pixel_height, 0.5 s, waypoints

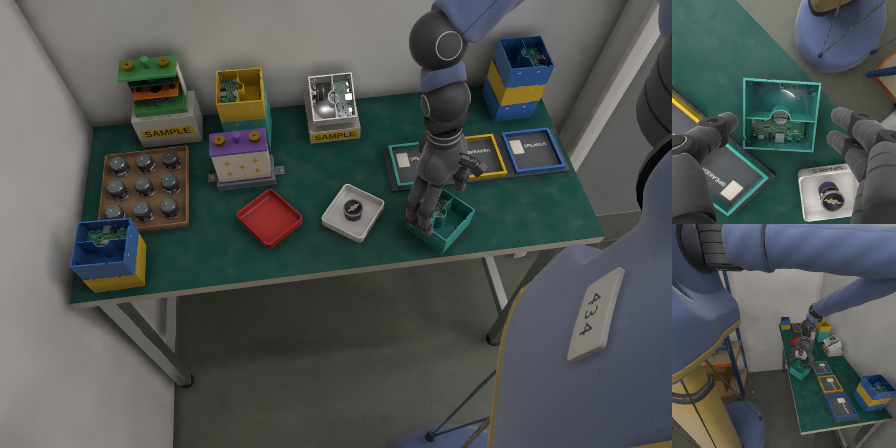R 198 893 594, 11 99 -11, -67 0 -74, 108, tips 0 -66 177, 15 65 178, -15 65 178. Base. Camera 980, -1 85 52, 100 1 0

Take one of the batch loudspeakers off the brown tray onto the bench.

R395183130498467505463t500515500i500476500m500476500 B500500500
